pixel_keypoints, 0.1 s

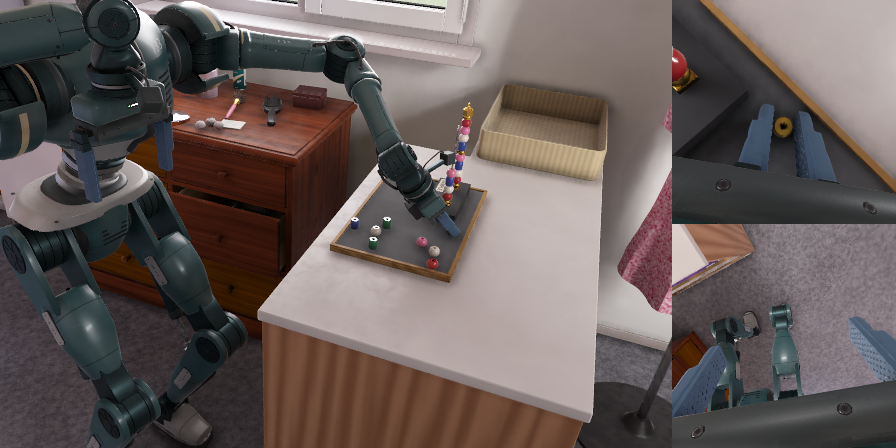R -278 -66 820, -5 85 52, -57 40 -72, 110. L 244 7 1279, 60 61 52, 20 51 -83, 20. Base. Camera 685, 5 -85 -52

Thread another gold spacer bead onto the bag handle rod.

R284299500 L584449500615507506612500493 B500500500
